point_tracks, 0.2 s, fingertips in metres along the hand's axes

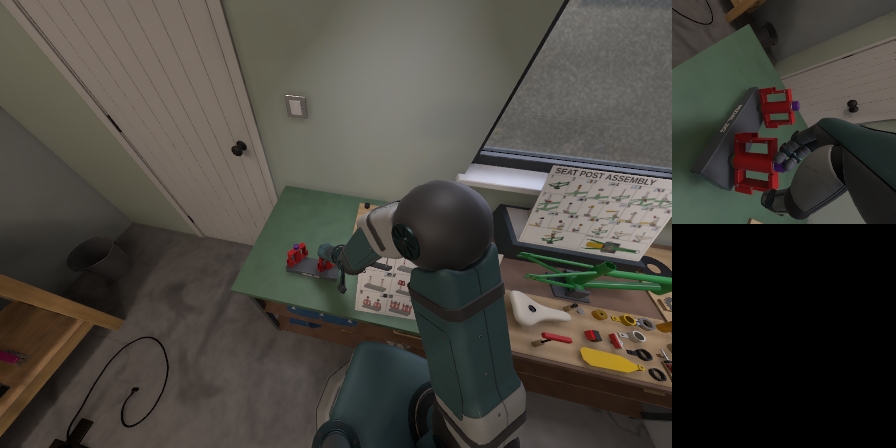R -5 120 812, 27 26 93, -86 -37 35, 35, tips 15 24 125, 25 74 125, 6 76 126. Base. Head 25 52. Camera 858, 0 -62 -79
0: (323.3, 251.3, 0.701)
1: (340.3, 259.3, 0.802)
2: (327.3, 252.8, 0.822)
3 thumb: (0.015, 0.024, 0.125)
4 index: (0.025, 0.074, 0.125)
5 middle: (0.006, 0.076, 0.126)
base: (0.000, 0.000, 0.000)
head: (0.436, 0.908)

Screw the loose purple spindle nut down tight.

0: (325.0, 250.4, 0.703)
1: (342.1, 259.3, 0.803)
2: (328.7, 252.4, 0.824)
4 index: (0.024, 0.083, 0.126)
5 middle: (0.006, 0.068, 0.125)
